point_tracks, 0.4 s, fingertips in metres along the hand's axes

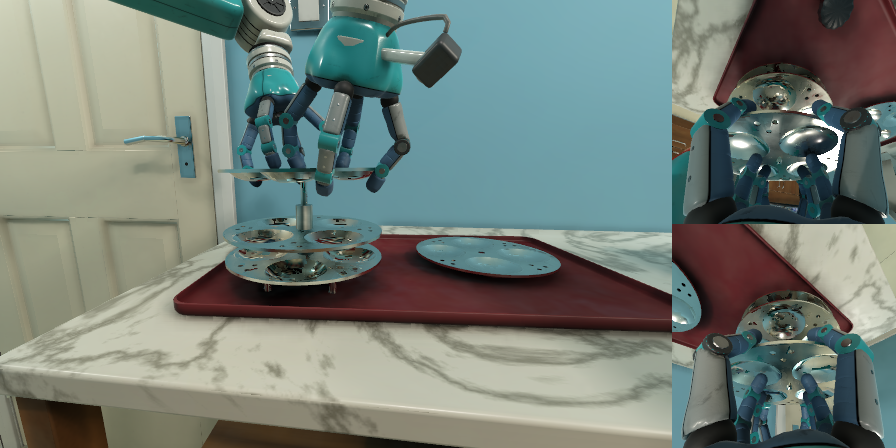R -1 -54 297, -19 87 45, -96 -26 10, 64, tips 0 -40 123, 41 0 123, 0 38 123, -37 0 122. L -62 -72 384, 19 98 -9, 21 5 98, 80, tips 0 47 123, 47 0 123, 0 -47 123, -47 0 123. Base. Head 22 11. Camera 142, 0 -98 -20
0: (361.8, 31.8, 0.243)
1: (374.9, 180.0, 0.293)
2: (295.2, 159.8, 0.301)
3 thumb: (0.000, -0.040, 0.123)
4 index: (0.041, 0.000, 0.123)
5 middle: (0.000, 0.038, 0.123)
6 ring: (-0.037, 0.000, 0.122)
10: (272.2, 83.0, 0.395)
11: (300.5, 176.2, 0.433)
12: (272.0, 157.9, 0.335)
13 thumb: (0.000, 0.047, 0.123)
14 index: (0.047, 0.000, 0.123)
15 middle: (0.000, -0.047, 0.123)
16 ring: (-0.047, 0.000, 0.123)
base: (0.000, 0.000, 0.000)
head: (0.379, 0.197)

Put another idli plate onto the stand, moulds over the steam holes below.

0: (361.8, 42.3, 0.243)
1: (375.9, 188.7, 0.294)
2: (293.3, 166.9, 0.303)
3 thumb: (0.000, -0.042, 0.123)
4 index: (0.043, 0.000, 0.124)
5 middle: (0.000, 0.041, 0.123)
6 ring: (-0.041, 0.000, 0.123)
10: (272.1, 90.4, 0.397)
11: (300.9, 182.7, 0.435)
12: (271.6, 165.6, 0.335)
14 index: (0.047, 0.000, 0.122)
15 middle: (0.000, -0.049, 0.123)
16 ring: (-0.048, 0.000, 0.123)
